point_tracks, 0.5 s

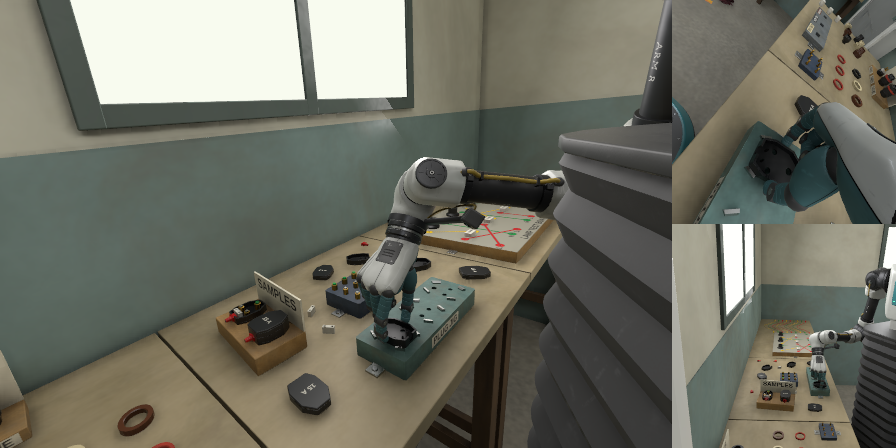R 95 164 522, 9 95 30, -68 28 -68, 30, tips 15 16 124, 14 77 125, 6 45 63, -10 42 56, -22 42 51. Base. Camera 375, -9 -95 -30
0: (390.8, 256.3, 0.486)
1: (402.1, 317.1, 0.539)
2: (385.0, 332.3, 0.505)
3: (0.015, 0.016, 0.124)
4: (0.014, 0.077, 0.125)
5: (0.006, 0.045, 0.063)
6: (-0.010, 0.042, 0.056)
7: (-0.022, 0.042, 0.051)
base: (0.000, 0.000, 0.000)

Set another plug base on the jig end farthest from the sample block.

0: (383.0, 228.0, 0.522)
1: (399.3, 288.3, 0.571)
2: (372.6, 299.5, 0.544)
3: (0.015, 0.010, 0.124)
4: (0.014, 0.084, 0.125)
5: (0.006, 0.044, 0.072)
6: (-0.010, 0.040, 0.062)
7: (-0.021, 0.039, 0.058)
